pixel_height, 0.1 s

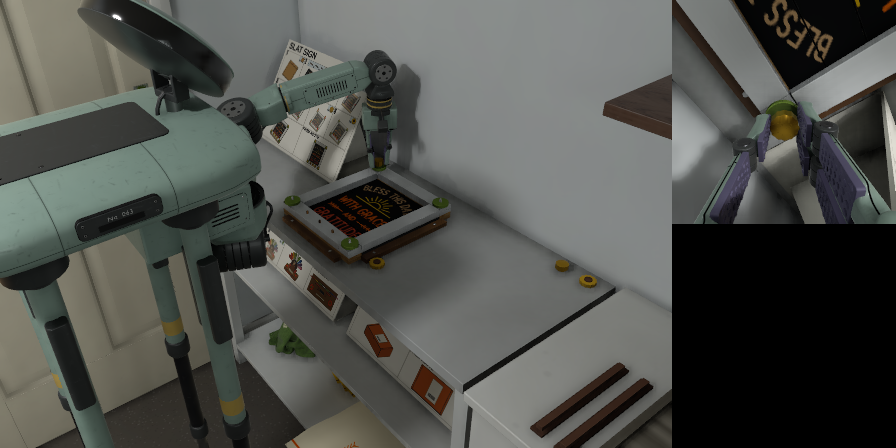R 75 781 1497, -2 100 4, -100 -2 -5, 25. Base. Camera 848, -3 55 84, 100 5 0

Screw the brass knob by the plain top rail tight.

R378157066499558503491 B500500500
